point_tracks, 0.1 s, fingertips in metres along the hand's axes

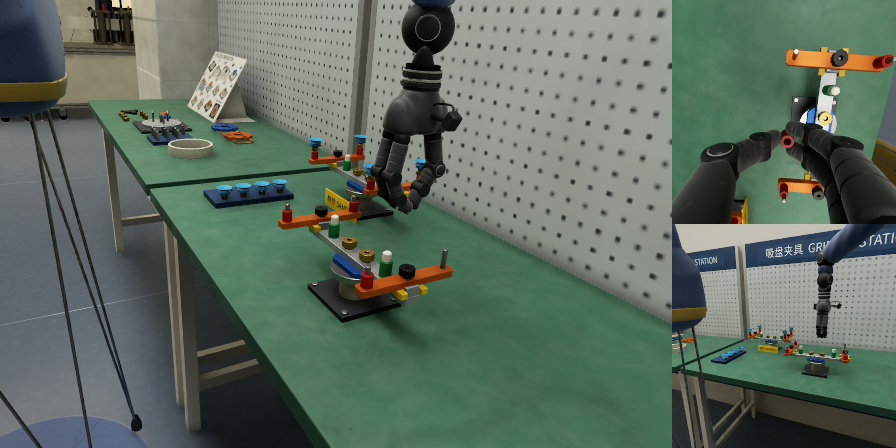R 118 -44 828, -6 92 38, -86 15 -49, 4, tips 0 -14 177, 15 11 178, -15 14 179. Base. Camera 446, 6 -92 -38
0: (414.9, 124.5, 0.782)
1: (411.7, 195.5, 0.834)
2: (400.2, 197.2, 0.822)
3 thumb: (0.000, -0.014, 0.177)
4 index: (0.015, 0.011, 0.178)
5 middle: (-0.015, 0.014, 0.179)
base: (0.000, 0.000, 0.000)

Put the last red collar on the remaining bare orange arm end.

0: (438.2, 130.5, 0.736)
1: (432.7, 205.6, 0.786)
2: (422.9, 207.2, 0.776)
3 thumb: (0.000, -0.007, 0.174)
4 index: (0.015, 0.007, 0.176)
5 middle: (-0.015, 0.007, 0.176)
